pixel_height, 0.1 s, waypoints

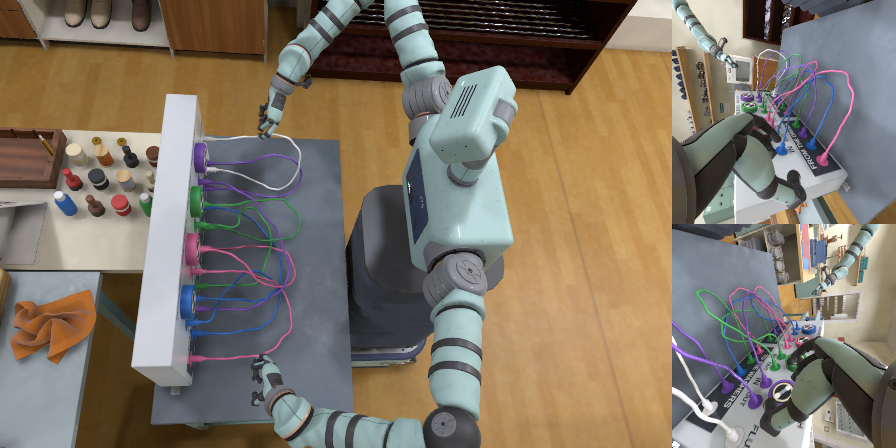R -68 1088 794, -58 82 -3, 4 0 -100, 35, tips 13 7 94, 12 72 94, 6 36 62. L -41 1139 149, -57 82 -2, 5 0 -100, 29, tips 12 -11 90, 13 -68 91, 6 -37 63. Base. Camera 1382, 11 90 43, 99 -12 0

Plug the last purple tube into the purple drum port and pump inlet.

R257125292501502500501t500500500i500500500m500500499 L250381241500498500501t500500500i500500500m500500500 B500501500
